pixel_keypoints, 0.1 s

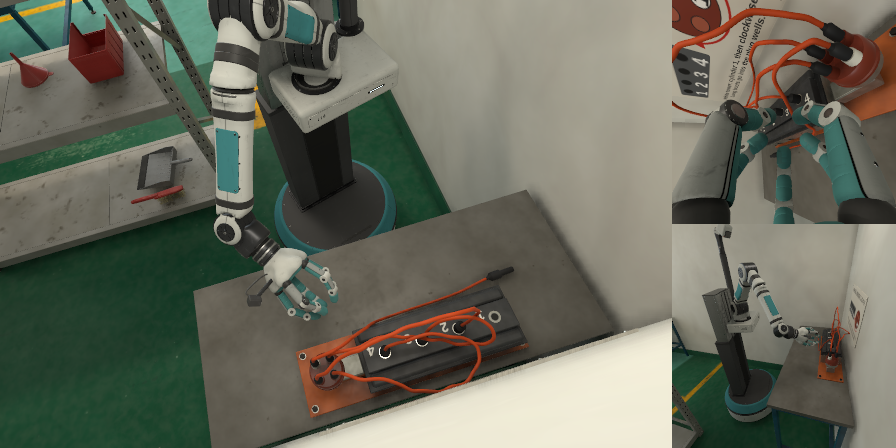R -25 170 810, 74 67 6, 15 -25 96, 40, tips 0 -28 146, 27 -8 146, 16 22 147, -17 23 147, -27 -9 147. Base. Camera 1828, -9 -44 -89

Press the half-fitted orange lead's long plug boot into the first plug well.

R455555486499613506496601500t500500500i500500500m500500500r500500500l500500500 B500500500
